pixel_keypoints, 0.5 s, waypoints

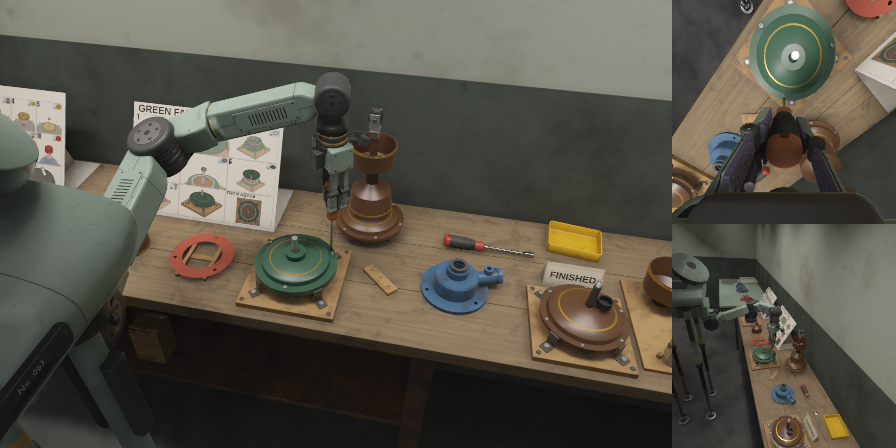R -9 -57 1152, -1 76 65, -51 -56 65, 31. Base. Camera 934, 1 -76 -65

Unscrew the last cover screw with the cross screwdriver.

R496392499490467503502454495 B500500500
